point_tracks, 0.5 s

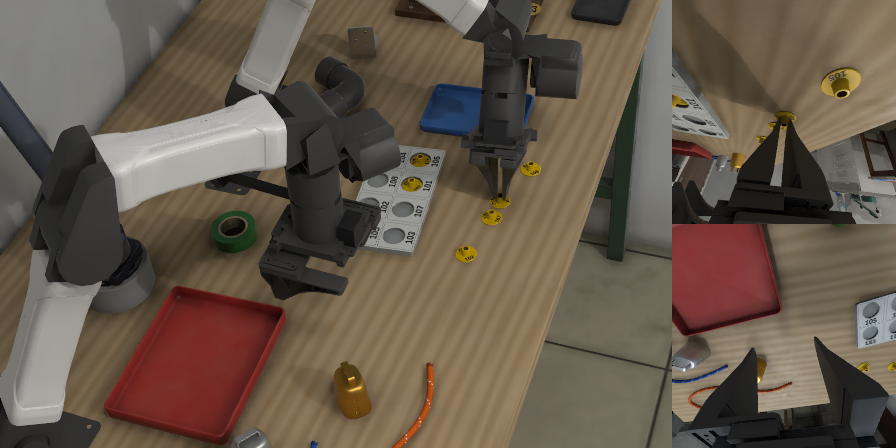R -52 53 1333, 8 68 73, 38 -70 61, 75. L 222 -44 1510, -3 95 30, 96 12 -27, 10. Camera 1083, -12 -70 -71
0: (279.6, 197.3, 1.245)
1: (274.9, 296.7, 1.304)
2: (306.9, 238.9, 1.362)
10: (506.6, 102.3, 1.474)
11: (510.5, 191.3, 1.506)
12: (488.4, 188.9, 1.514)

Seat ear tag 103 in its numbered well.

0: (279.5, 197.2, 1.245)
1: (274.8, 296.6, 1.304)
2: (306.8, 238.8, 1.362)
10: (477.7, 92.3, 1.447)
11: (483.3, 183.3, 1.475)
12: (468.8, 182.0, 1.483)
